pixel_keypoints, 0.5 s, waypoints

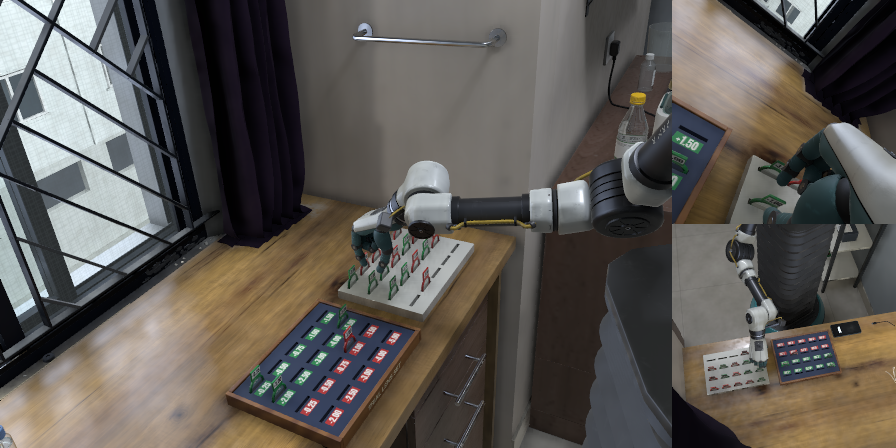R 70 77 1232, 3 85 53, -79 -30 53, 12, tips 15 28 124, 15 66 126, 6 43 74, -10 40 66, -21 39 59. Base. Camera 1531, -9 -86 -50

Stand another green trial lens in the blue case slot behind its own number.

R586436585589512583579507579t500500500i500500500m500500500r500500500l500501499 B500500500
